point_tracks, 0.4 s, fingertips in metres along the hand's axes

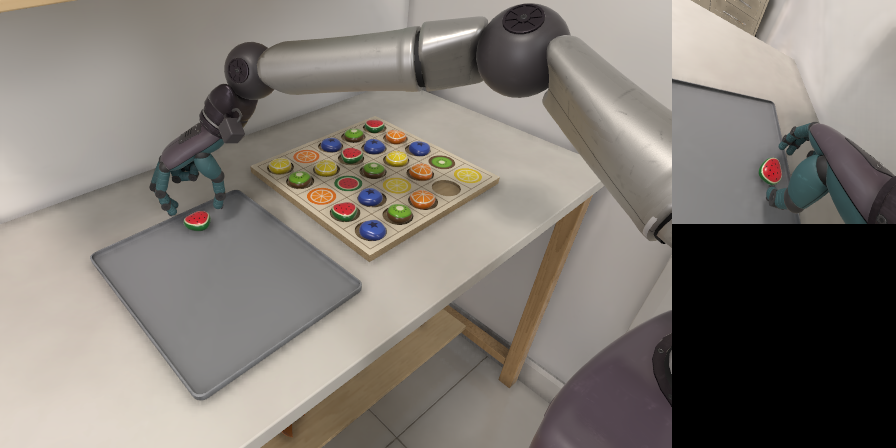R -228 -33 771, 0 78 62, -99 7 -9, 56, tips 15 11 124, 24 82 125, 6 82 125, -10 40 66, -21 39 60. Camera 1256, 0 -78 -62
0: (178.8, 135.6, 0.696)
1: (217.6, 200.8, 0.774)
2: (169.4, 203.9, 0.767)
3 thumb: (0.015, 0.011, 0.124)
4 index: (0.024, 0.082, 0.125)
5 middle: (0.006, 0.082, 0.125)
6 ring: (-0.010, 0.040, 0.066)
7 little: (-0.021, 0.039, 0.060)

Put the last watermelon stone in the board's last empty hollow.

0: (177.8, 136.8, 0.697)
1: (216.7, 201.7, 0.775)
2: (168.5, 204.9, 0.768)
7 little: (-0.021, 0.039, 0.059)
